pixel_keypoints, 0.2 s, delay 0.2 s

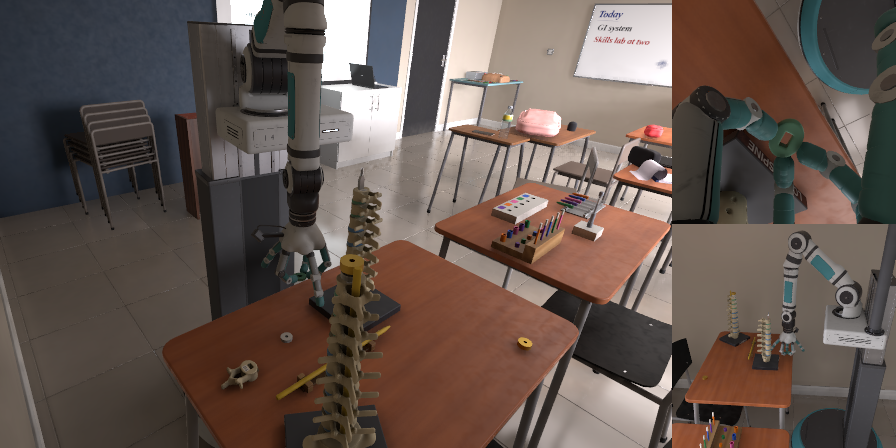R -82 128 936, -5 90 44, 71 -28 65, 24, tips 0 -22 132, 100 -32 139, 11 15 133, -11 15 132, -98 -32 140. Base. Camera 574, 5 -90 -44

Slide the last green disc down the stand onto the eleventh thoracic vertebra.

R467507494461578500470572490t500502498i499500500m499498498r500499500l499500500
